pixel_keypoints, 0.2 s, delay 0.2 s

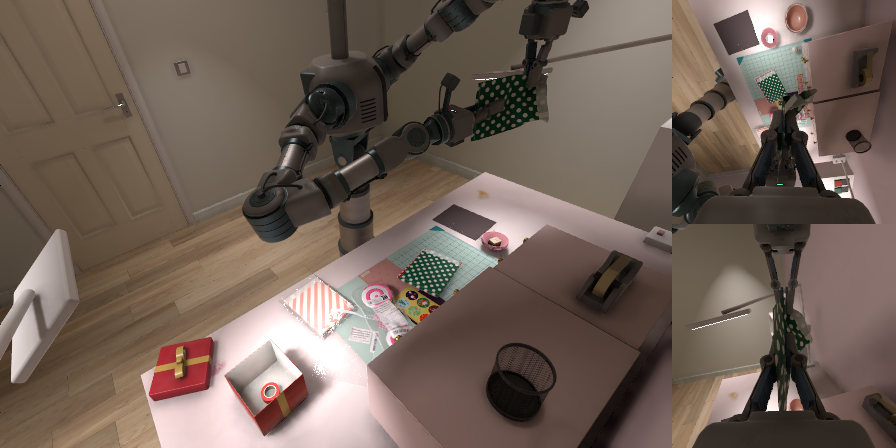R 348 -260 734, 90 -41 17, 38 53 -76, 2. L 423 -314 730, 9 79 60, 37 53 -76, 2. Base. Camera 817, -9 -80 -60

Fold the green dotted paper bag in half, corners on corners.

R611354495654324493660327499 L708187499695284503689282496 B500500500
